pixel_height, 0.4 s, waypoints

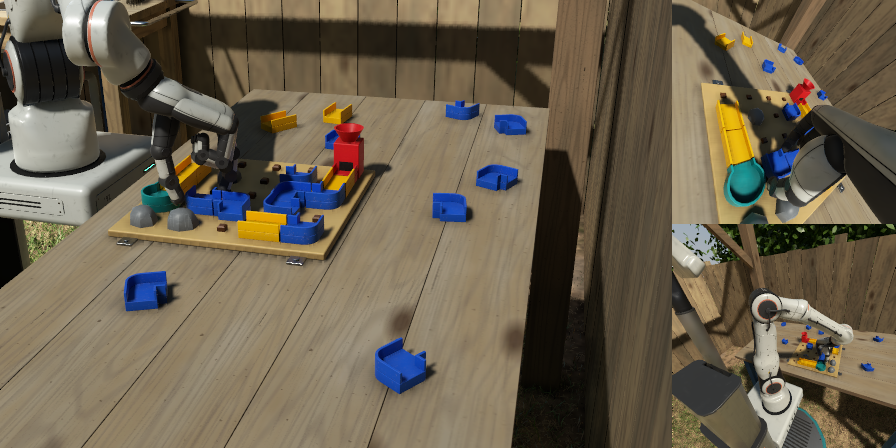R -213 499 1228, 0 100 0, 88 0 47, 35, tips 21 28 177, 21 103 178, 9 64 89, -14 60 80, -31 59 72. Base. Camera 545, 0 42 91, 100 1 0

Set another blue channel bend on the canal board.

R239165082496496498504t500496500i500505500m500498515r500497509l501497509 B500500500
